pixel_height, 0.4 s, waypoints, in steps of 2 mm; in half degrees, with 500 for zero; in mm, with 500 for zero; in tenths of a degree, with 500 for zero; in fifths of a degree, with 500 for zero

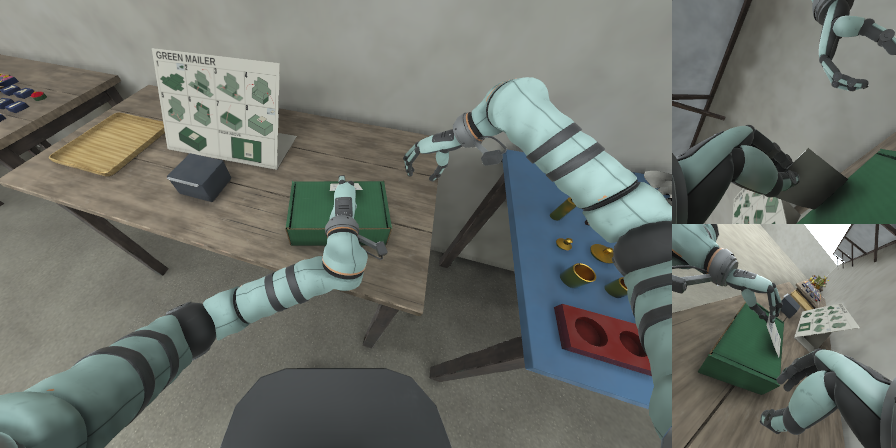R 197 392 422, 0 100 0, -91 0 41, 36, tips 13 15 105, 18 64 105, 4 64 105. L 23 415 396, 1 56 83, 5 83 -56, 0, tips 13 -33 104, 17 -42 105, 4 -43 105. Base. Head 0 46. Camera 1342, 0 81 58, 100 0 0

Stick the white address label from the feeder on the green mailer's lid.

R382176463501501500501t500499500i500499500m500499500 L345200453498500500500t500496499i500503499m500501500
